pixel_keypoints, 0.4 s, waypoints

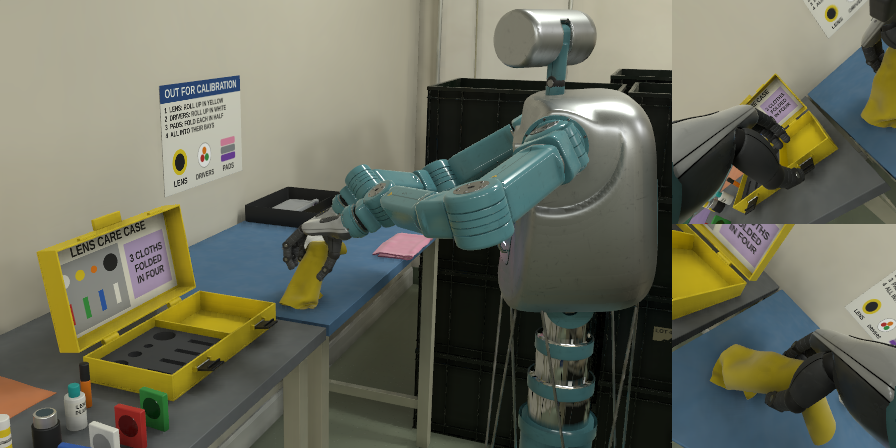R -45 88 1811, -3 96 27, -92 -14 37, 39, tips 14 19 124, 22 75 126, 4 71 125. L -56 87 1548, -32 88 35, 89 41 -20, 44, tips 15 -17 125, 21 -77 125, 4 -77 126. Base. Camera 1462, 1 -97 -26

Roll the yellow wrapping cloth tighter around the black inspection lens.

R482488504489564505472559502t503521495i499485497m501495499 L490484500486575500456553500t500500500i500501500m500501500 B500500500
